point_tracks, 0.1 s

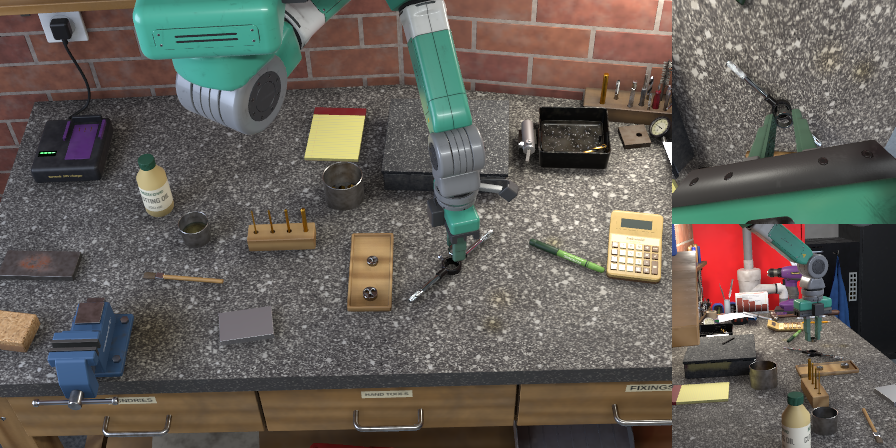R 203 38 1733, 8 67 74, 20 71 -67, 24. Base. Camera 1372, -8 -68 -73
0: (455.3, 196.8, 1.645)
1: (451.5, 236.4, 1.748)
2: (458.7, 255.2, 1.718)
base: (0.000, 0.000, 0.000)

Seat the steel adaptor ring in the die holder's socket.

0: (457.0, 194.6, 1.648)
1: (454.5, 237.8, 1.745)
2: (459.0, 249.4, 1.727)
